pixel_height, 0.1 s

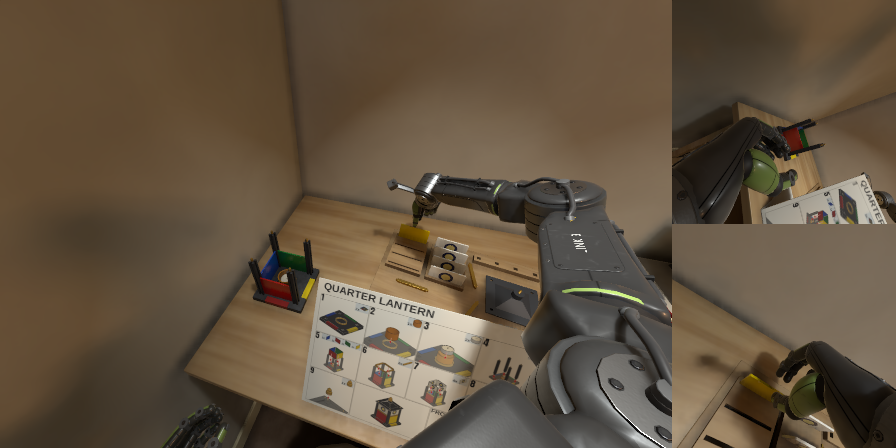R 273 562 652, 0 100 0, 42 0 91, 21, tips 15 28 124, 23 65 125, 6 64 125, -10 40 66, -21 39 59. L -204 530 95, 62 -8 78, 75 -26 -61, 26, tips 15 -27 124, 21 -67 125, 4 -67 126, -12 -68 122, -27 -70 109. Base. Camera 681, 0 67 75, 100 0 0

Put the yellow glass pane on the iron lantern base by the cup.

R415219119500500500501t500500500i500500500r500500500l500500500 L214422151500500500499t500500500i500500500m500500500r500501500l500500500
